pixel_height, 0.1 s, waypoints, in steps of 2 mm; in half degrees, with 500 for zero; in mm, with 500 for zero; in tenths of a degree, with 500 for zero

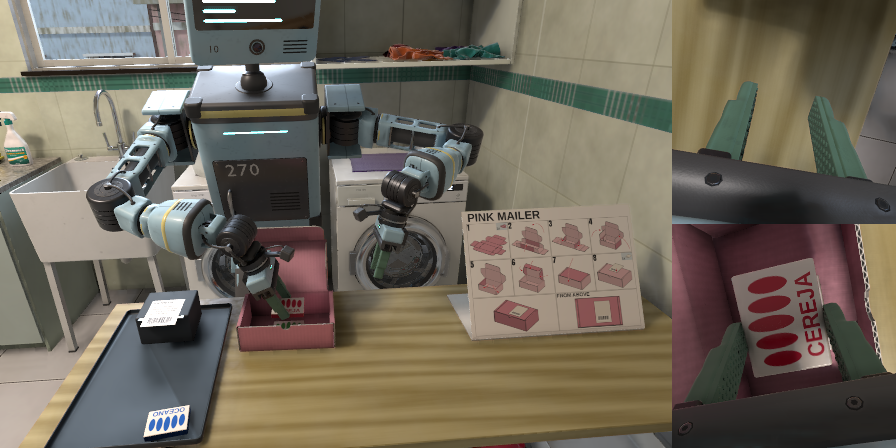R -132 575 841, 41 91 10, 3 10 -99, 57. L 91 528 917, -25 96 -10, -7 9 99, 40. Base. Camera 1440, -1 40 91, 100 2 0

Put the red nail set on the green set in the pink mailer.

R284318411490500499498 L376268456501500500500 B500500500
